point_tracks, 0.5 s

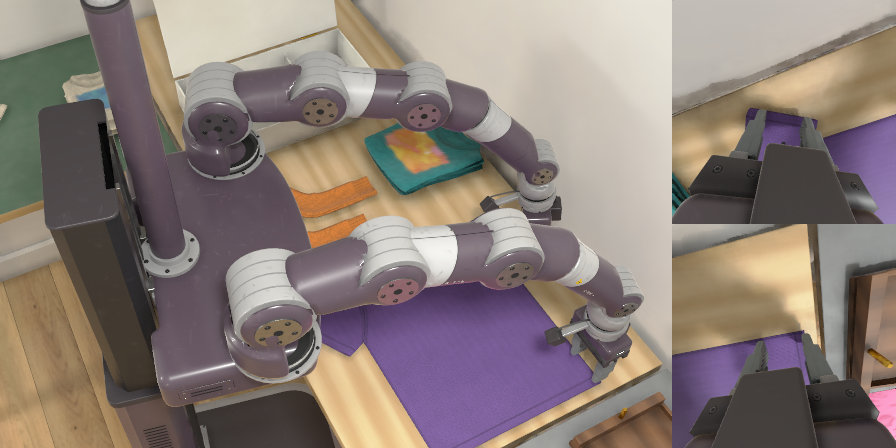R 444 239 1451, 6 61 79, 44 70 -57, 50. L 386 33 1619, 15 63 76, -8 77 -63, 50. Base. Camera 1313, 0 -63 -78
0: (602.4, 325.1, 1.356)
1: (576.8, 344.5, 1.471)
2: (601.4, 376.2, 1.431)
10: (534.9, 200.0, 1.528)
11: (534.3, 254.5, 1.597)
12: (531.6, 226.2, 1.641)
base: (0.000, 0.000, 0.000)

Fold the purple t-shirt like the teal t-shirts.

0: (601.5, 324.2, 1.363)
1: (576.2, 343.6, 1.478)
2: (600.5, 375.1, 1.438)
10: (535.7, 201.8, 1.532)
11: (535.0, 256.0, 1.601)
12: (532.3, 227.8, 1.645)
